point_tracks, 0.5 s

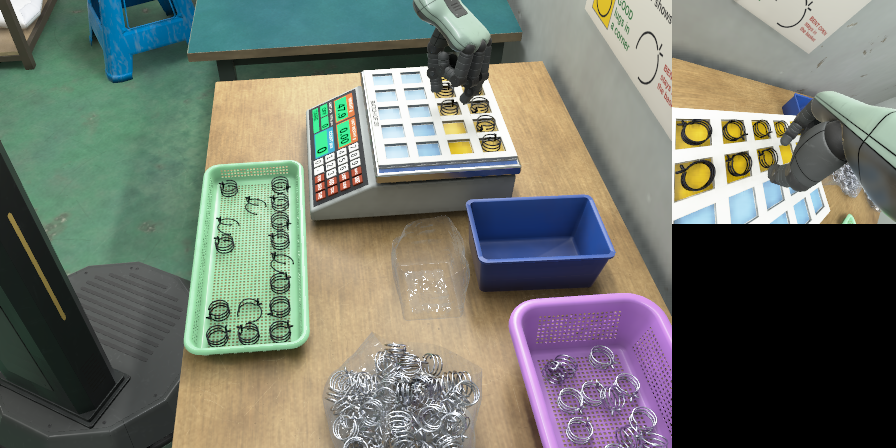R 196 -229 1145, -8 80 60, 77 44 -47, 21, tips 19 29 149, 20 84 150, 8 53 87, -13 48 79. Base. Camera 822, -4 -70 -71
0: (464.9, 18.2, 1.073)
1: (440.6, 83.4, 1.154)
2: (461.1, 91.7, 1.135)
3: (0.019, 0.029, 0.149)
4: (0.020, 0.084, 0.150)
5: (0.008, 0.053, 0.087)
6: (-0.013, 0.048, 0.079)
base: (0.000, 0.000, 0.000)

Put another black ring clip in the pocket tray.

0: (429.1, 29.2, 1.013)
1: (409.2, 95.3, 1.100)
2: (429.5, 104.4, 1.081)
3: (0.019, 0.028, 0.149)
5: (0.008, 0.052, 0.090)
